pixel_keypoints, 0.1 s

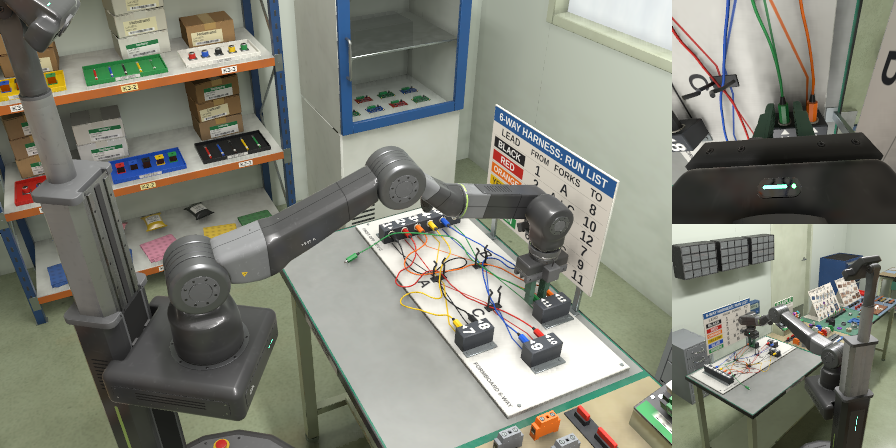R 469 170 1502, 3 82 57, 92 -24 30, 26. Base. Camera 1054, -4 -82 -56

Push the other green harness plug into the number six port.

R705538495 B500500500
